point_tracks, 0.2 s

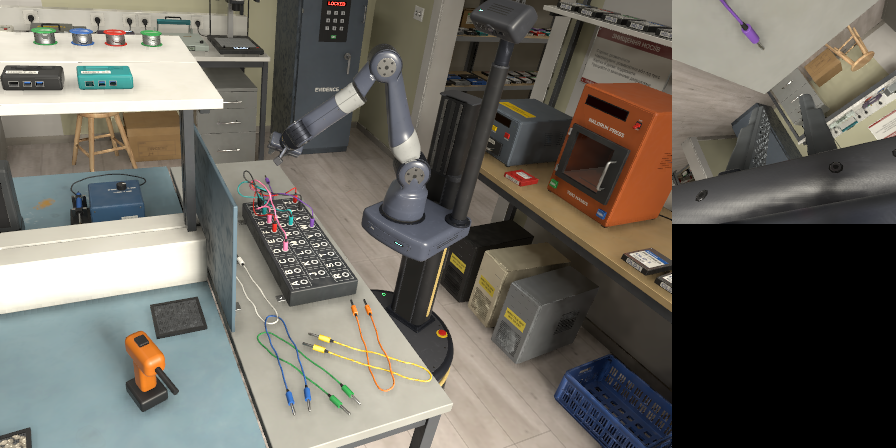R -212 -253 1850, -43 16 89, -88 -27 -38, 30. Base. Camera 924, 12 -85 -52
0: (287.1, 141.6, 1.743)
1: (281.8, 153.9, 1.859)
2: (268.7, 149.3, 1.840)
base: (0.000, 0.000, 0.000)

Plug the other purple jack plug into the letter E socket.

0: (282.0, 147.9, 1.769)
1: (278.6, 158.7, 1.888)
2: (265.2, 156.3, 1.869)
